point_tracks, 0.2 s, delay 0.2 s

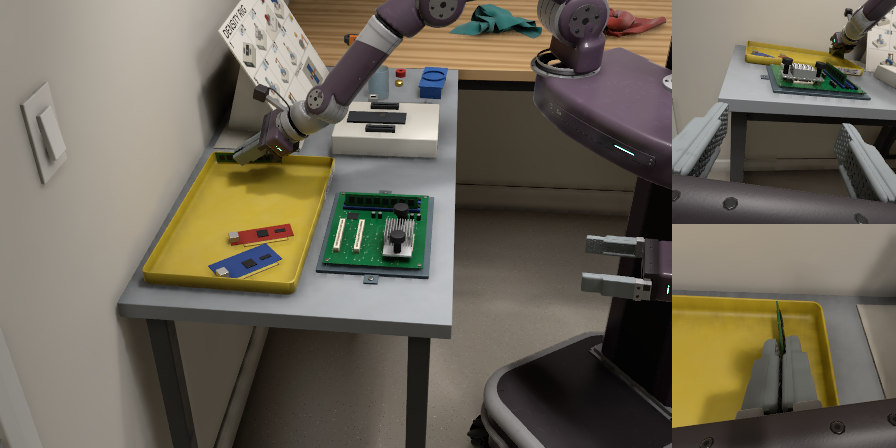R -187 -138 1589, -77 38 52, 7 -75 66, 7. L 392 60 1213, -94 -9 32, 32 -51 80, 94. Base. Camera 1609, -3 -83 -55
0: (285.5, 127.6, 1.527)
1: (240.6, 158.8, 1.580)
2: (242.6, 149.6, 1.598)
10: (675.6, 270.7, 1.175)
11: (593.0, 242.2, 1.259)
12: (588.7, 283.5, 1.168)
base: (0.000, 0.000, 0.000)

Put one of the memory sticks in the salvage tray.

0: (285.7, 135.6, 1.536)
1: (240.0, 171.8, 1.579)
2: (243.9, 152.2, 1.616)
10: (675.4, 270.8, 1.175)
11: (592.9, 242.4, 1.259)
12: (588.5, 283.6, 1.168)
